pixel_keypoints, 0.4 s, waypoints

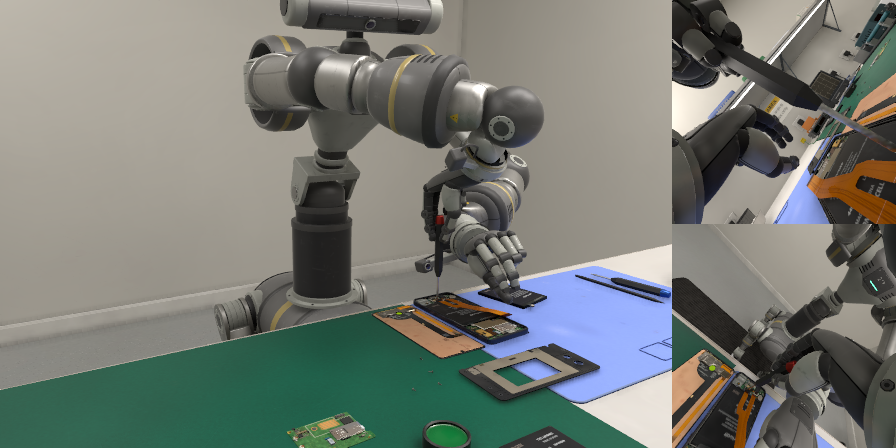R 151 15 759, -1 95 30, -49 -27 83, 2, tips 13 32 104, 20 47 106, 5 46 105, -8 36 47, -19 35 43. L 226 87 695, 31 73 -62, 15 60 78, 19, tips 13 -24 104, 20 -55 105, 6 -55 105, -8 -34 56, -18 -32 50. Camera 298, 0 -97 -23

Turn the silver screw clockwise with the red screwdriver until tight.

R607392501605517503597511499t501510497i498492498m500495498r500500500l500500500 L628498500667609502670584497t500501500i501500500m500500500r500500500l500500500
